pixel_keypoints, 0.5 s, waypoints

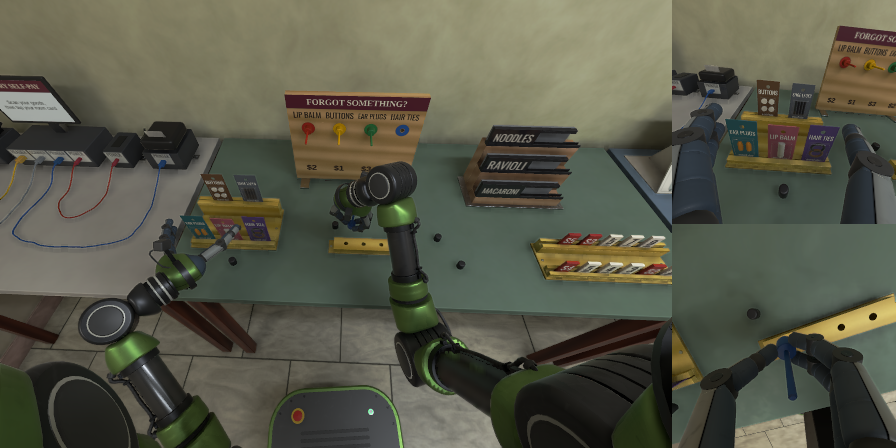R 40 -4 747, 1 42 91, 95 27 -14, 10, tips 0 -14 144, 12 13 146, -12 14 146. L -302 11 636, 4 -69 72, 100 3 -2, 126, tips 0 75 145, 12 -74 147, -12 -74 147. Base. Head -3 54. Camera 703, 0 -59 -81

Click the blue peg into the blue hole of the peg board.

R534451460526460479534464483t500524488i500479490m500479490 L343571500 B500500500
